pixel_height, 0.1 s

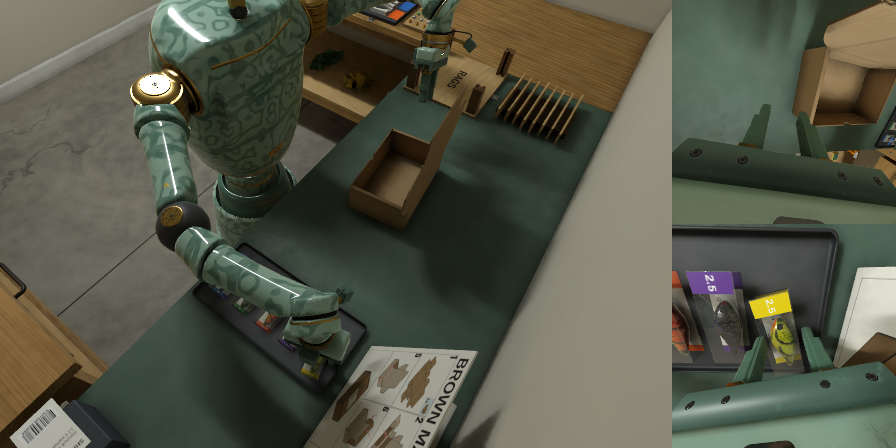R -32 792 232, 0 100 0, 93 0 -38, 46. L 240 672 873, -4 92 -38, -53 -34 -77, 35. Base. Camera 817, 0 82 57, 100 0 0

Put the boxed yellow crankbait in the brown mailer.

R318352024500500500498 L425095145 B500500500
